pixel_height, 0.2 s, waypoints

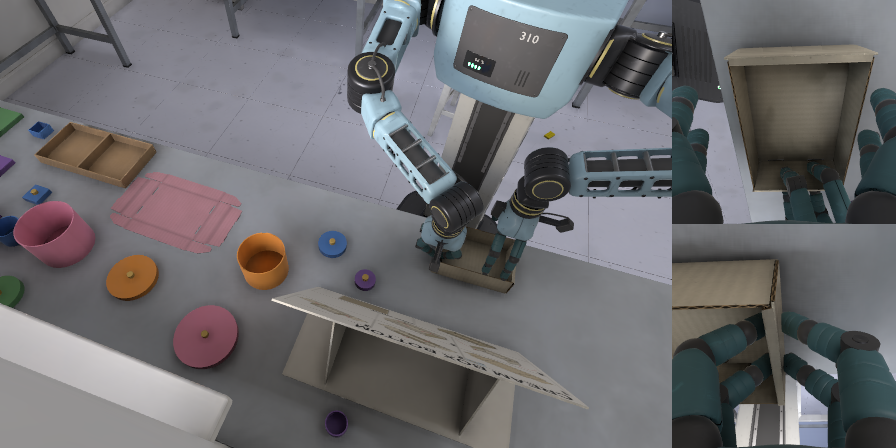R 220 749 453, 9 97 23, -94 0 35, 0, tips 18 -13 128, 19 3 127, -19 4 128, -19 -12 128. L 342 708 431, -1 100 0, -36 0 -93, 112, tips 18 70 129, 19 -70 129, -19 -70 129, -19 70 129. Base. Camera 781, -1 82 57, 100 1 0

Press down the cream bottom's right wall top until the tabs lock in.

R436245031t500519490i500471478m500471478r500530480 L499220079500500500500m500500500r500500500 B500500500
